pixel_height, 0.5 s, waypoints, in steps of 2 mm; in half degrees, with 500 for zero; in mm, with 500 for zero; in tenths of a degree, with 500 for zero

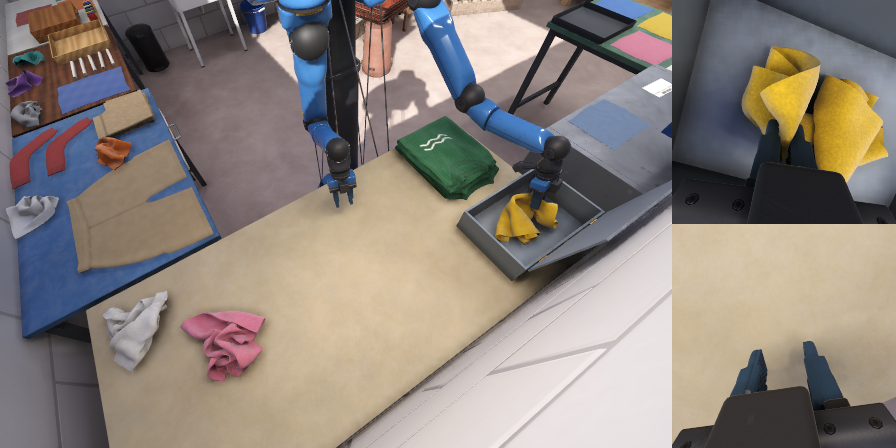R -24 909 651, 5 98 -20, -97 0 -24, 41. L 654 908 613, 15 96 -24, -76 -4 -65, 13. Base. Camera 1792, -5 85 52, 100 6 0

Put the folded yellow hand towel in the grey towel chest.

L538190458500448516494 B500500500
